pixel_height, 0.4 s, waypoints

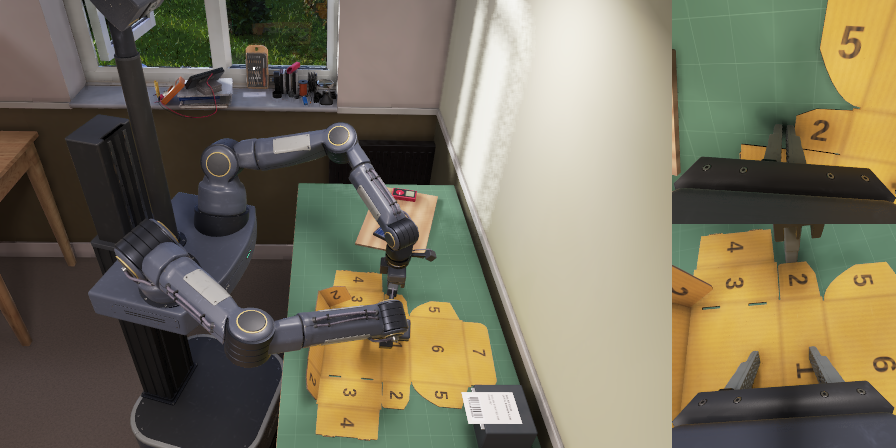R 148 1060 874, 4 86 50, 100 0 -8, 70. L 189 1065 1050, 1 99 11, -9 11 -99, 6. Base. Camera 1078, 1 62 78, 100 -2 0

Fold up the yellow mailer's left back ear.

R382336009500500500501 L393284038507501499502
